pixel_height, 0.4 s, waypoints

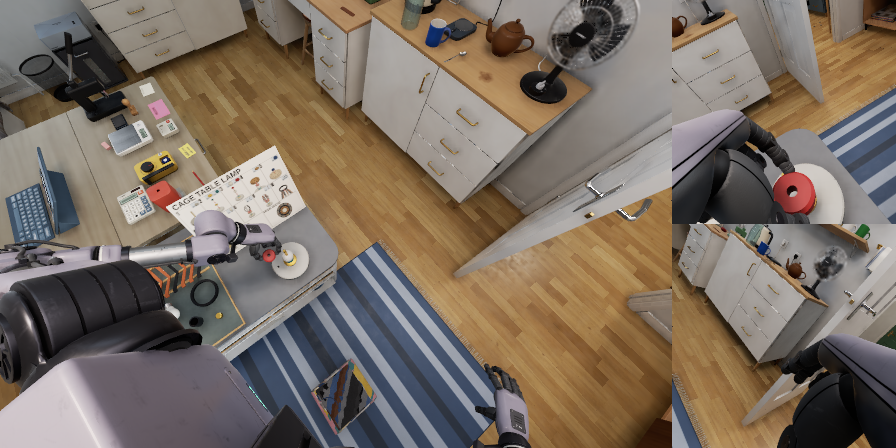R 428 850 -155, 6 97 23, 39 -23 89, 96, tips 15 -12 123, 26 106 124, 5 106 125, -16 106 122, -40 102 103. L -218 794 230, 1 96 -27, -85 -13 -51, 24, tips 16 -19 124, 22 -70 126, 5 -45 63, -12 -43 56, -28 -41 51. Base. Head 44 67. Camera 1008, 0 92 39, 100 0 0

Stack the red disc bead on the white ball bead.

R484388158t500500500i500500500m500500500r500500500l500500500 L280246187497461485484t503485498i499515496m500501501r500500500l500501501 B500500500
